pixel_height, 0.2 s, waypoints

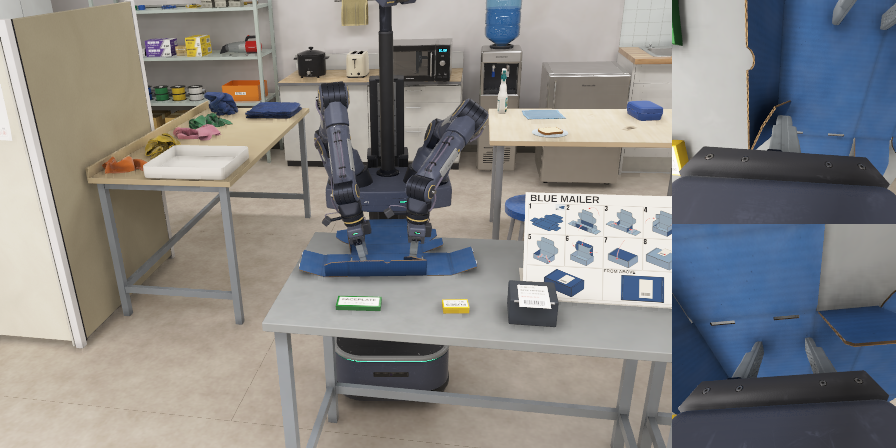R 49 896 1845, 22 98 -1, 6 0 100, 60. L 194 856 1738, -10 99 1, 7 0 100, 0. Base. Camera 912, -2 39 92, 100 5 0

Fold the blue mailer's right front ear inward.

R363258007500500500501 L411251068500500501501 B500500500
